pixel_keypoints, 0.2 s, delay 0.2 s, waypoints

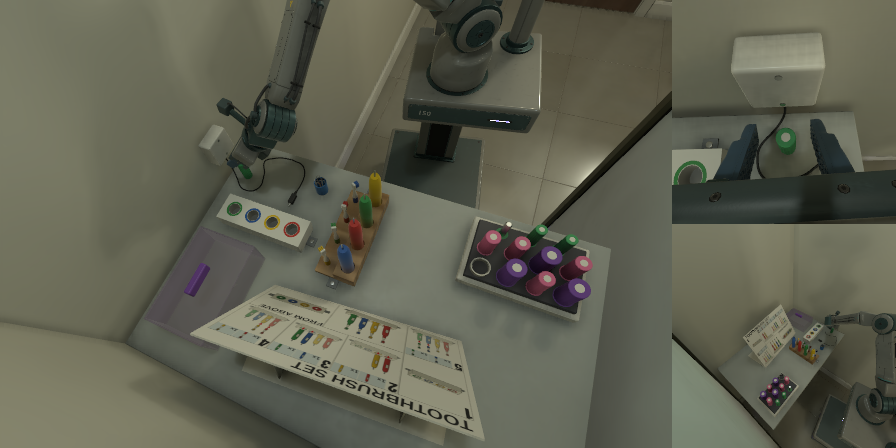R -243 -173 861, -55 12 82, 35 -86 36, 49. Camera 775, -11 -42 -90

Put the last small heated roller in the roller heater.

R419375516395414514408382514
